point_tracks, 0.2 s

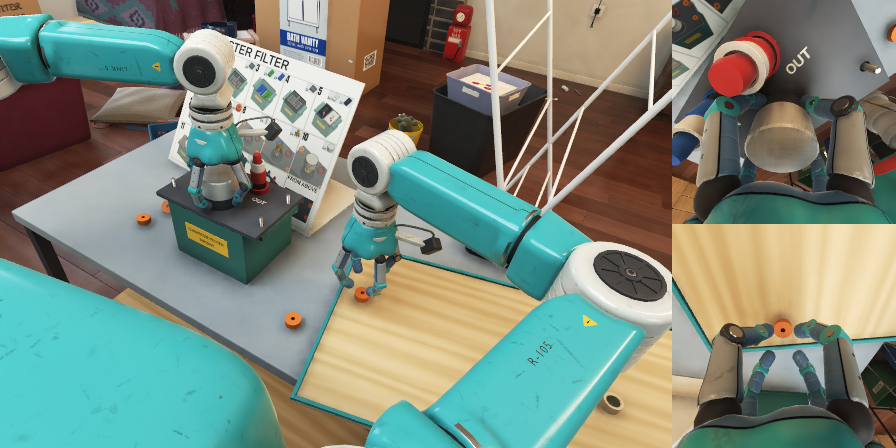R 45 85 701, -7 77 64, -93 18 -31, 35, tips 0 -24 123, 24 0 123, 0 24 123, -24 0 123. L -187 -50 722, -7 77 64, 86 37 -35, 52, tips 0 32 122, 33 0 122, 0 -34 122, -32 0 122. Base. Camera 566, 6 -77 -63
0: (372.7, 217.9, 0.624)
1: (379.0, 273.1, 0.709)
2: (347.4, 280.6, 0.692)
3: (0.000, -0.024, 0.123)
4: (0.024, 0.000, 0.123)
5: (0.000, 0.024, 0.123)
6: (-0.024, 0.000, 0.123)
10: (212.2, 125.4, 0.645)
11: (237.4, 200.0, 0.709)
12: (203.3, 185.0, 0.734)
13: (0.000, 0.032, 0.122)
14: (0.033, 0.000, 0.122)
15: (0.000, -0.034, 0.122)
16: (-0.032, 0.000, 0.122)
base: (0.000, 0.000, 0.000)

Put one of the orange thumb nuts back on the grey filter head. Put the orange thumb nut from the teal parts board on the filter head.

0: (372.6, 218.0, 0.624)
1: (379.1, 273.1, 0.709)
2: (347.4, 280.6, 0.692)
6: (-0.025, 0.000, 0.123)
10: (212.5, 125.7, 0.646)
11: (234.1, 198.7, 0.712)
12: (207.0, 186.7, 0.732)
13: (0.000, 0.033, 0.122)
14: (0.033, 0.000, 0.123)
15: (0.000, -0.033, 0.123)
16: (-0.032, 0.000, 0.123)
